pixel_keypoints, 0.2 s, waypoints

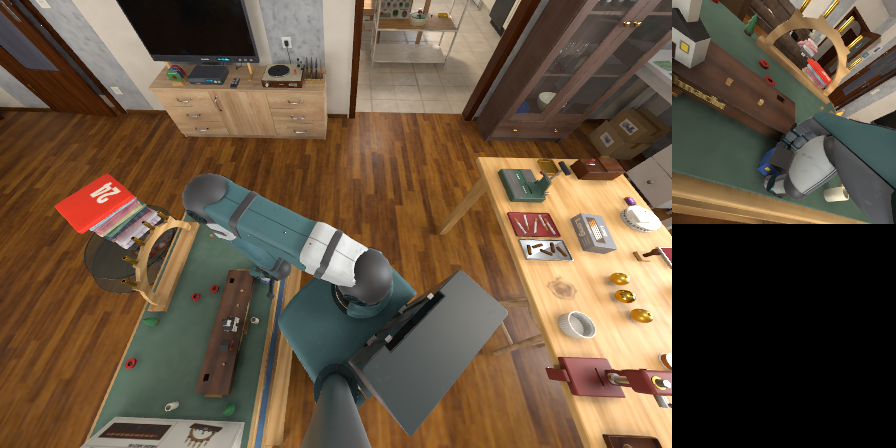R -294 222 932, 1 47 88, -94 -31 18, 38, tips 15 20 124, 24 73 125, 7 73 125. Base. Camera 1711, 0 -50 -87

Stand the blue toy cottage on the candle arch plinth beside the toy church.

R420565501434580502425574500t500505500i500496500m500495500 B500500500
